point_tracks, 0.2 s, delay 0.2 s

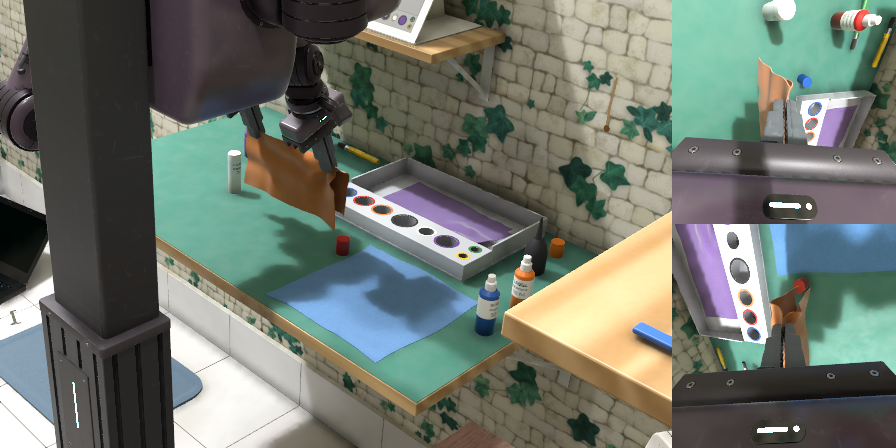R -14 -103 1609, 22 70 68, -68 61 -41, 2. L -145 -172 1725, 22 70 68, 68 -61 41, 2. Base. Camera 852, 5 -88 -48
0: (309.8, 106.8, 1.528)
1: (331.4, 158.3, 1.614)
2: (322.5, 166.0, 1.605)
10: (236.3, 75.1, 1.643)
11: (259.7, 124.9, 1.729)
12: (251.1, 131.9, 1.720)
base: (0.000, 0.000, 0.000)

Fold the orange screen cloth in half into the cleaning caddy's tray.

0: (340.0, 112.5, 1.524)
1: (364.6, 158.9, 1.613)
2: (356.4, 167.3, 1.606)
10: (264.4, 80.6, 1.639)
11: (290.8, 126.0, 1.729)
12: (283.3, 133.2, 1.722)
